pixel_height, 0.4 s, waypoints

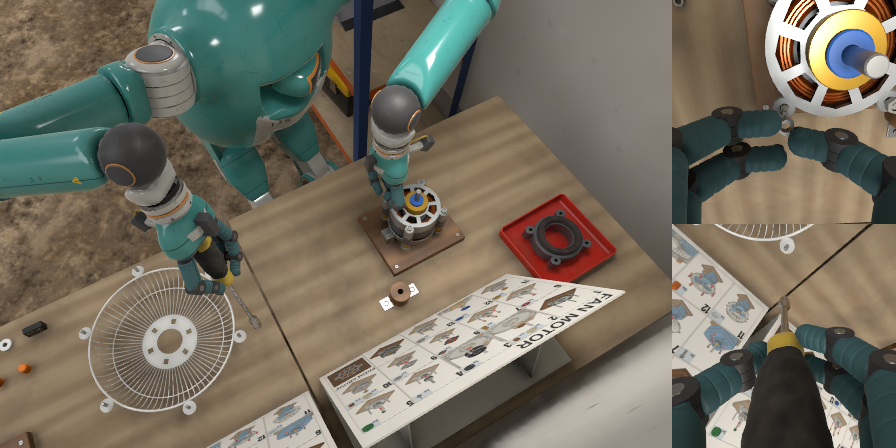R -185 669 270, 24 94 -25, 26 19 95, 15, tips 0 -17 145, 12 15 146, -12 16 146. L 71 804 489, -1 100 -1, 37 -1 -93, 2, tips 0 11 130, 12 -10 131, -12 -5 129. Base. Camera 930, -2 88 47, 100 3 0

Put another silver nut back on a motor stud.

R221276261500500500485t500520491i500485494m500485494 L384197110500500500499t500497497i500505497m500499500 B500500500
